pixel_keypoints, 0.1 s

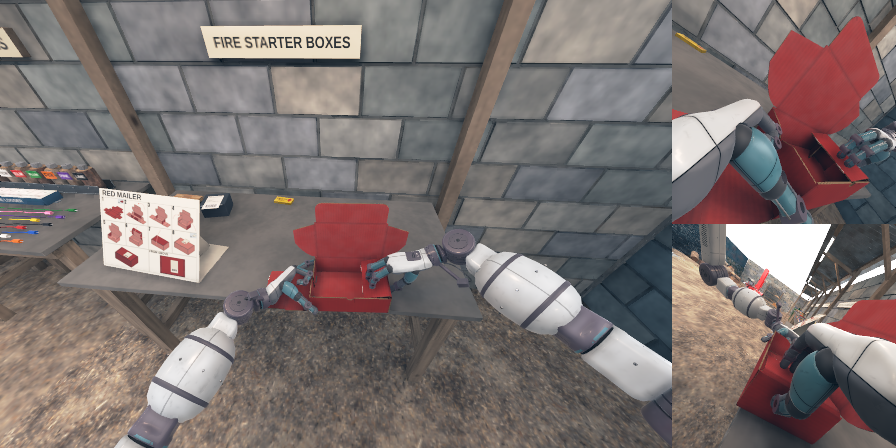R 150 196 717, -42 70 57, -91 -34 -25, 51, tips 21 23 153, 30 93 154, 6 95 154. L -60 209 761, 95 26 15, -8 70 -71, 119, tips 25 30 145, 30 -52 80, 7 -167 144. Base. Camera 1457, 0 -78 -62

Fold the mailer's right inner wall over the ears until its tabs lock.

R573559499553594494540585499t501507499i500498499m500496500 L448579501481617504485568496t504498501i500500500m500507504 B500500500
